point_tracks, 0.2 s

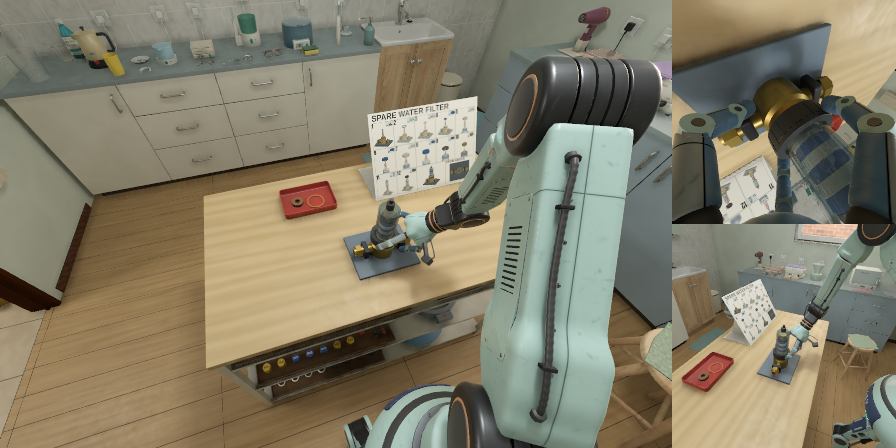R 166 46 831, -54 33 78, -74 -62 -25, 87, tips 0 -45 147, 47 27 146, -47 27 147. Base. Camera 1553, 0 -63 -77
0: (422.8, 225.6, 0.737)
1: (403.5, 249.4, 0.844)
2: (378.5, 227.5, 0.817)
3: (0.000, -0.045, 0.147)
4: (0.047, 0.027, 0.146)
5: (-0.047, 0.027, 0.147)
base: (0.000, 0.000, 0.000)

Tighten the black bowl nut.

0: (421.6, 227.9, 0.733)
1: (401.0, 249.2, 0.839)
2: (380.1, 228.5, 0.820)
3: (0.000, -0.038, 0.145)
4: (0.035, 0.020, 0.145)
5: (-0.035, 0.021, 0.146)
